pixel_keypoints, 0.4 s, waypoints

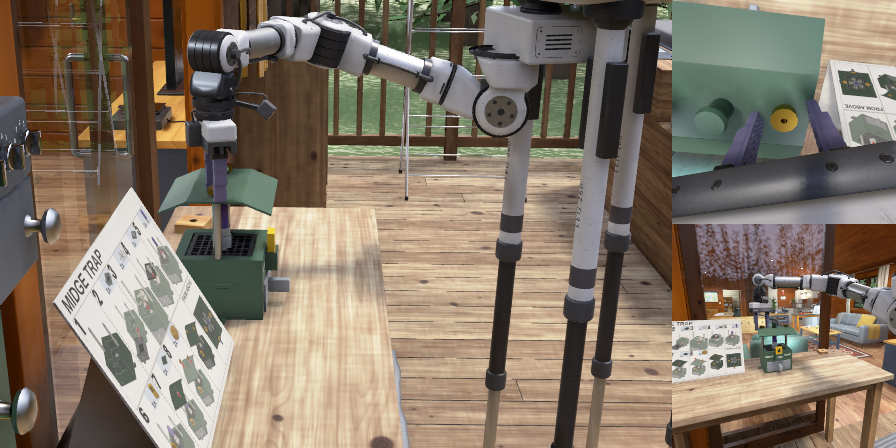R -196 -57 1549, -2 94 34, 32 33 -89, 50. Base. Camera 1504, 1 -94 -34

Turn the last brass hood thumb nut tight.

R385286491 B500500500
